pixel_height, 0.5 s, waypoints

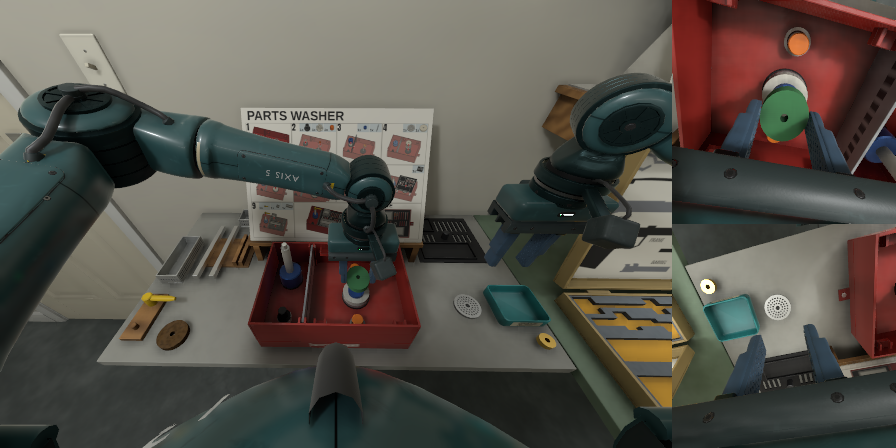R 271 275 227, 1 100 0, -100 1 2, 40. L 44 371 261, 0 100 0, -100 0 1, 45. Base. Head 0 42. Camera 477, 0 67 74, 100 0 0

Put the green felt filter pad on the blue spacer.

L356284074500500500499 B500500500
